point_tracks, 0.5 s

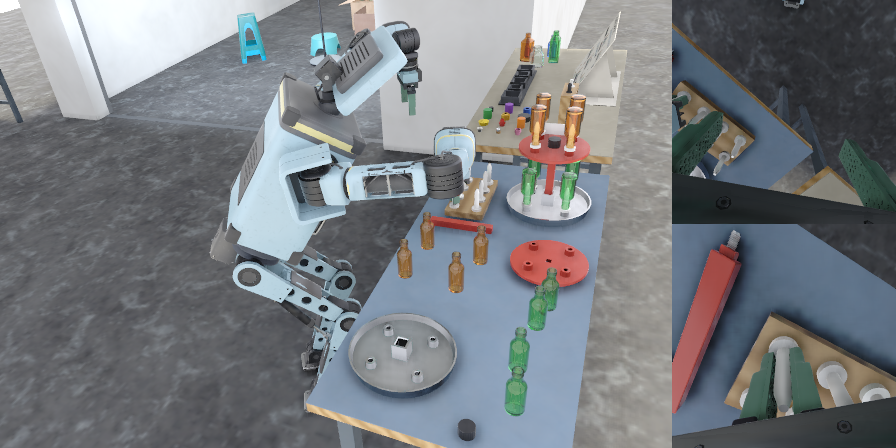R 377 -82 1794, 12 83 54, -29 -49 82, 13. L 237 -391 1853, 11 83 54, -10 -53 84, 110. Base. Camera 995, -11 -83 -54
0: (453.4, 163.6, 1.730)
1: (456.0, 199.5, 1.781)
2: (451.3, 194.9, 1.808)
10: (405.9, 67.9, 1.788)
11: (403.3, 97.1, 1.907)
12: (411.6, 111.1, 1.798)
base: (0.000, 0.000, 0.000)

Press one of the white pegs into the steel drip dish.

0: (453.3, 153.6, 1.711)
1: (455.0, 189.4, 1.768)
2: (452.0, 186.6, 1.784)
10: (405.9, 67.9, 1.788)
11: (403.3, 97.1, 1.907)
12: (411.5, 111.1, 1.798)
